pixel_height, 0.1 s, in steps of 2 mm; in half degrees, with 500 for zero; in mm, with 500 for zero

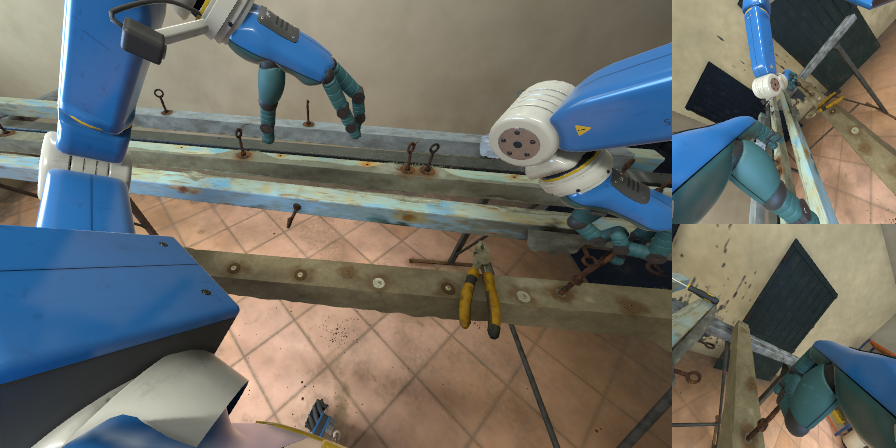R 373 285 213, 31 94 -13, 74 -32 -59, 0, tips 21 44 80, 16 53 126, 6 44 74. L -33 167 332, 8 98 18, -100 8 -2, 96, tips 15 13 123, 21 -106 124, 4 -107 125. Camera 1509, 0 72 69, 100 0 0

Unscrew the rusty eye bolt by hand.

R591251612500500500501t500500500i499503500m500500500 L309131671500500500500t500500500i500500499m500500500
